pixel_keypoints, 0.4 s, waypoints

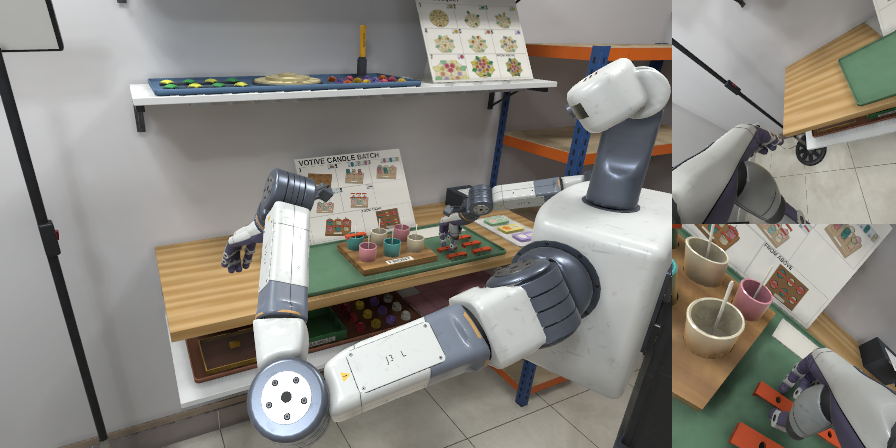R 369 72 1516, -1 92 39, -41 -37 84, 12, tips 15 28 125, 15 65 126, 6 43 74, -10 40 66, -21 39 60. L -145 98 889, -1 92 39, 73 28 -62, 96, tips 15 12 123, 21 -106 124, 4 -106 125, -12 -107 122, -28 -104 102. Base. Camera 675, 2 -92 -39

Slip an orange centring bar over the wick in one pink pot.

R614481500612534502608530496t500507500i501494500m500500500r500500500l500500500 L422488500 B500500500
